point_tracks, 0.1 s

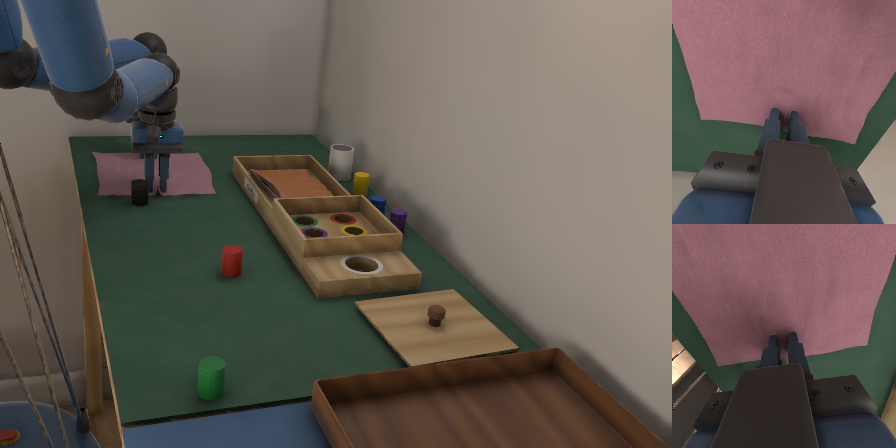R -356 -78 1499, -11 91 39, 95 -3 32, 15. L -415 -159 1671, -10 91 39, -95 3 -32, 15. Base. Camera 563, 11 -91 -39
0: (156.2, 125.4, 1.452)
1: (146.1, 183.8, 1.493)
2: (164.3, 183.7, 1.504)
10: (147.3, 97.9, 1.624)
11: (138.9, 151.1, 1.665)
12: (155.4, 151.0, 1.677)
base: (0.000, 0.000, 0.000)

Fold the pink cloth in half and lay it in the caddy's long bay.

0: (156.2, 126.0, 1.452)
1: (146.3, 184.5, 1.494)
2: (164.2, 184.3, 1.505)
10: (147.3, 98.9, 1.625)
11: (139.0, 152.0, 1.666)
12: (155.1, 152.0, 1.677)
